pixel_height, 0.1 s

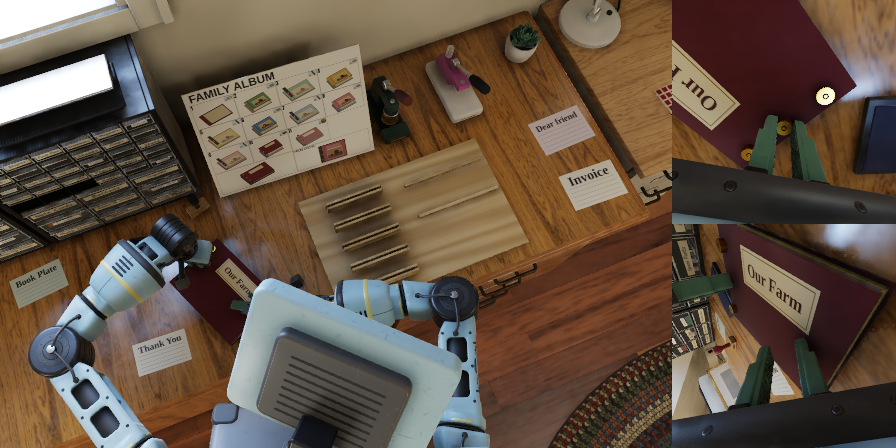R -223 1385 269, -76 61 22, 59 79 -16, 24. L -340 1393 381, 0 100 0, -99 0 15, 15. Base. Camera 1435, 0 95 32, 100 0 0

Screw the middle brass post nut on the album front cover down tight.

R241307044500500499501 L195261041500539500495 B500500500
